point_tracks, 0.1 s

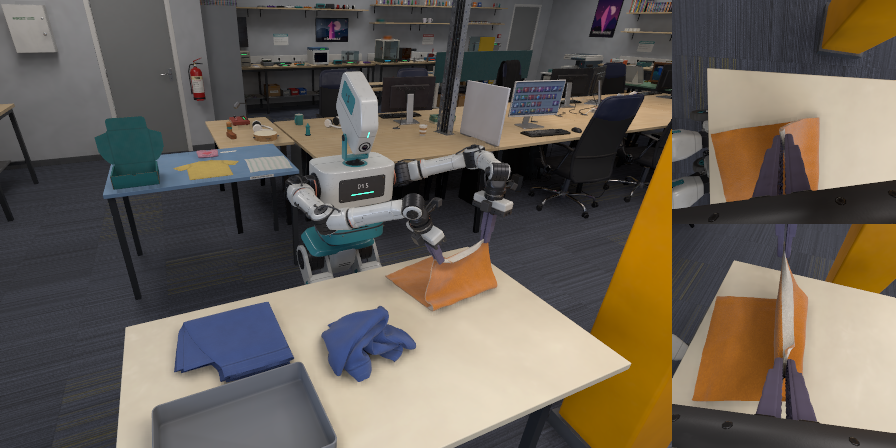R 344 116 1318, 45 65 61, 47 41 -78, 6. L 549 54 1449, 0 89 46, 57 38 -73, 4. Base. Camera 1635, 1 -89 -46
0: (426.7, 235.1, 1.245)
1: (435.3, 255.9, 1.328)
2: (440.5, 259.6, 1.308)
10: (490.2, 208.0, 1.394)
11: (487.0, 238.9, 1.441)
12: (481.4, 236.2, 1.458)
base: (0.000, 0.000, 0.000)

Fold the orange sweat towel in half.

0: (426.9, 235.7, 1.244)
1: (435.2, 256.3, 1.328)
2: (440.8, 260.2, 1.307)
10: (490.5, 208.5, 1.393)
11: (486.7, 239.1, 1.442)
12: (482.1, 236.8, 1.456)
base: (-0.019, 0.000, 0.000)
